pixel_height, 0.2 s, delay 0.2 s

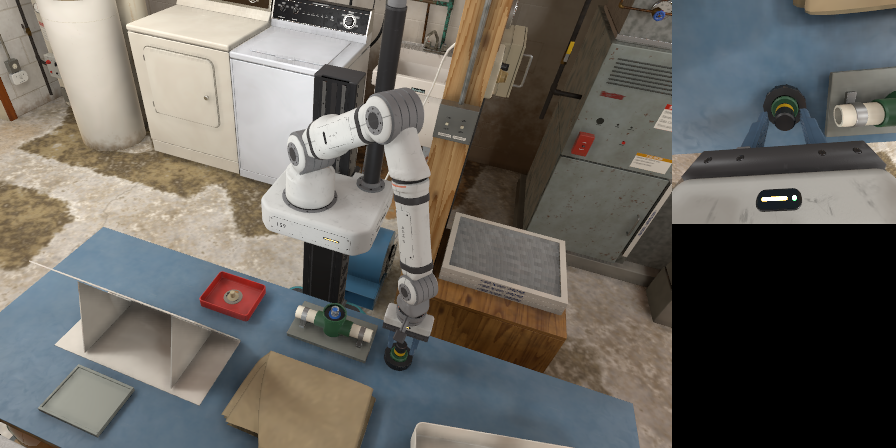R 233 955 660, 0 100 -1, -94 1 34, 45. Base. Camera 1013, 4 65 76, 100 -7 0

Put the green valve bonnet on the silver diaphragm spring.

R400347049 B500500500
